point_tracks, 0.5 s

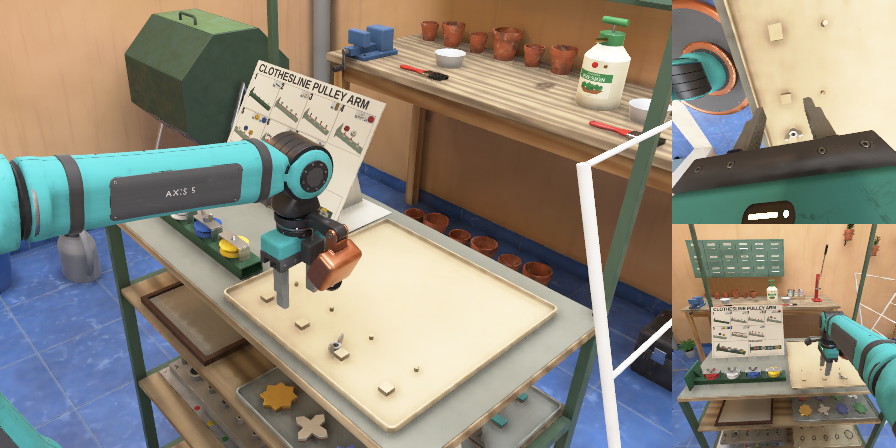R -62 109 1013, -2 87 50, 70 -34 63, 53. Camera 667, 2 -87 -49
0: (296.2, 226.6, 0.953)
1: (279.7, 300.0, 0.990)
2: (313.0, 281.4, 1.036)

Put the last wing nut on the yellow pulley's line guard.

0: (335.2, 253.2, 0.906)
1: (320.1, 331.3, 0.939)
2: (347.3, 307.4, 0.991)
